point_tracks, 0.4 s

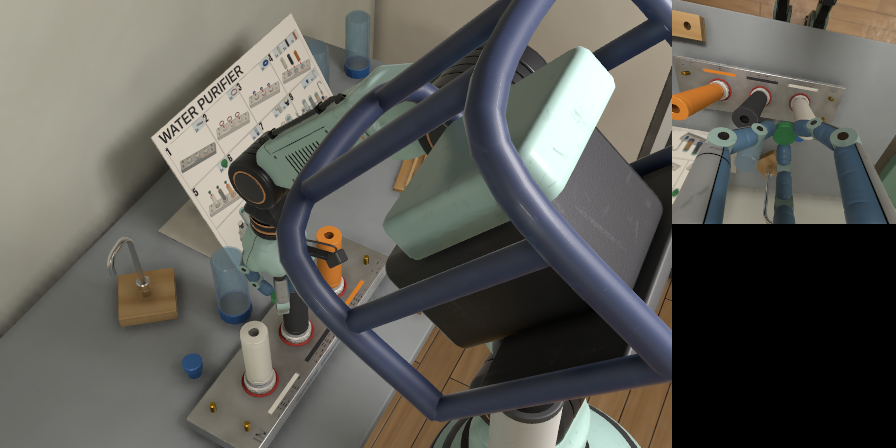R -82 98 1192, 1 66 75, -77 49 -42, 23, tips 0 -19 146, 18 10 146, -17 9 146. Base. Camera 1189, 0 -66 -75
0: (273.7, 237.5, 1.101)
1: (290.5, 282.9, 1.201)
2: (267.0, 298.3, 1.183)
3: (0.000, -0.019, 0.146)
4: (0.018, 0.010, 0.146)
5: (-0.017, 0.009, 0.146)
base: (0.000, 0.000, 0.000)

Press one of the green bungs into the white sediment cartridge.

0: (241.8, 255.5, 1.085)
1: (256.3, 302.7, 1.182)
2: (242.0, 314.6, 1.168)
3: (0.000, -0.012, 0.143)
4: (0.009, 0.005, 0.142)
5: (-0.008, 0.004, 0.142)
